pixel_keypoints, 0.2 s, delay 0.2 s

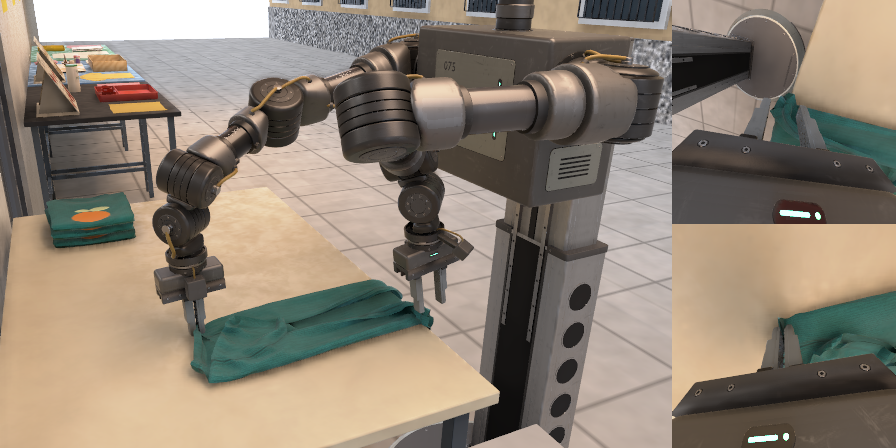R -251 185 1078, 3 93 38, 88 -21 44, 4. L 172 140 1102, 13 89 43, -87 31 -38, 37. Base. Camera 583, 1 -93 -36

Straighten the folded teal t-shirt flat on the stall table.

R352565501355657502366652500 L592543507580637502605622505 B500500500
